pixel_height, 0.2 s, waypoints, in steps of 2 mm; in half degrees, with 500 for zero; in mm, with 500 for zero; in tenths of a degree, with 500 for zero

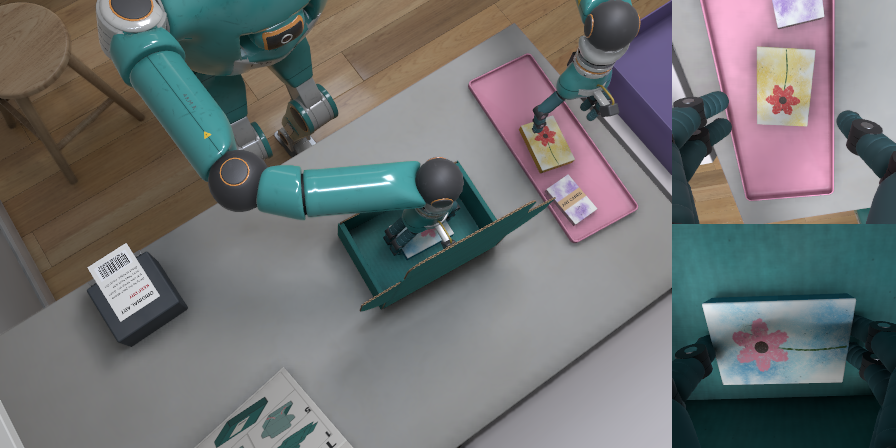R 170 1108 328, 2 100 -3, -87 0 -49, 95, tips 0 -59 145, 12 54 146, -12 53 146. L 423 1014 513, 5 99 -13, -94 0 -33, 83, tips 0 51 145, 12 -50 146, -12 -50 146. Base. Camera 1948, 1 96 29, 100 -1 0

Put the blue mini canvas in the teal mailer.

R419230419499500499486t500502500i500498500m500499500 L563117467500500500501t500500500i500500500m500500500 B500500500
